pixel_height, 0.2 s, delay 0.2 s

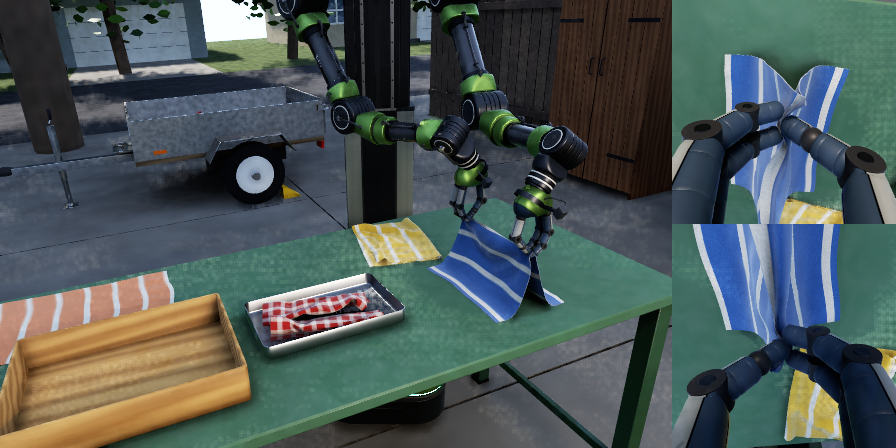R 328 518 1254, -2 100 -1, -92 -2 -38, 0, tips 0 -4 143, 12 7 145, -12 8 145. L 415 519 1039, 3 100 1, -92 3 -39, 0, tips 0 6 142, 12 -9 144, -12 -7 144. Base. Camera 673, -2 39 92, 100 5 0

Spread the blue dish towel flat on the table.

R467208173t500509496i500492497m500492497 L528241172t500493497i500506497m500505497 B500500500
